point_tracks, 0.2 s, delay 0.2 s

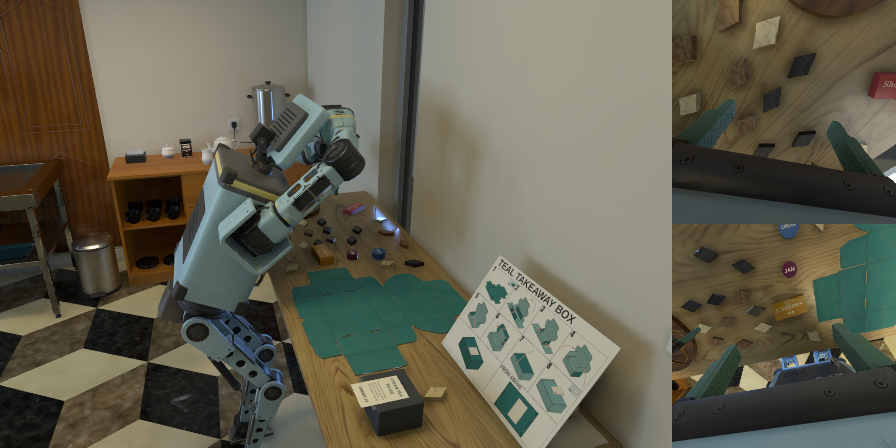R -15 -181 1780, 0 92 40, 27 39 -88, 110. L -45 -120 2095, -1 91 40, 73 -27 63, 110. Base. Camera 880, 0 -92 -40
0: (330.7, 139.6, 1.732)
1: (326.3, 167.3, 1.838)
2: (335.7, 178.1, 1.723)
10: (324.4, 167.2, 2.047)
11: (335.6, 191.0, 2.136)
12: (312.5, 198.2, 2.054)
base: (0.000, 0.000, 0.000)

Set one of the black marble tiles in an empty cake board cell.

0: (334.5, 142.8, 1.699)
1: (333.8, 173.1, 1.781)
2: (335.3, 179.7, 1.713)
10: (321.8, 176.4, 2.003)
11: (328.3, 202.0, 2.075)
12: (315.1, 206.3, 2.029)
